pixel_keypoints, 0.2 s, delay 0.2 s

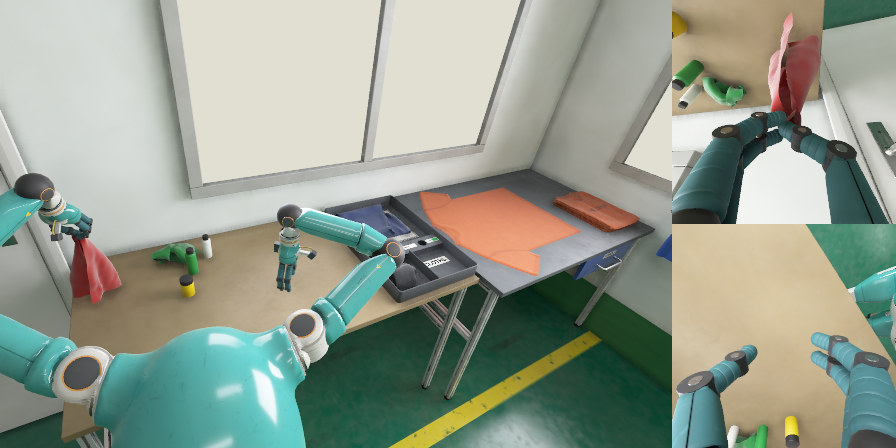R -148 172 1122, -8 83 55, -19 53 -83, 59, tips 0 -39 145, 12 37 147, -12 38 147. L -750 25 1037, -20 46 86, -96 8 -26, 0, tips 0 3 141, 12 -6 144, -12 -7 145. Base. Camera 1727, 8 -83 -55

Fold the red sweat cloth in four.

R453535500456567504448595497t500500500i500500500m500500500 L225481487241511489249510489t500486492i500512494m500513494 B500500500
